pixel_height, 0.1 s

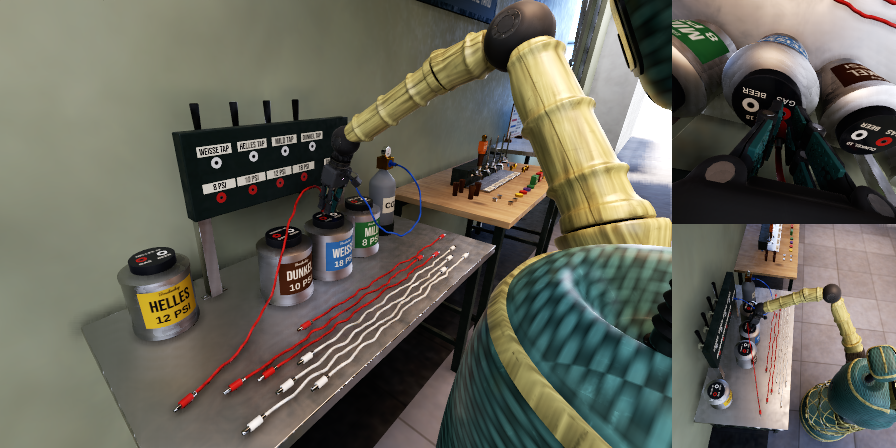R -27 371 1021, -25 95 19, -68 -3 -73, 14. Base. Camera 638, 0 39 92, 100 0 0

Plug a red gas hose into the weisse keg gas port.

R327207259500500500486 B500500500
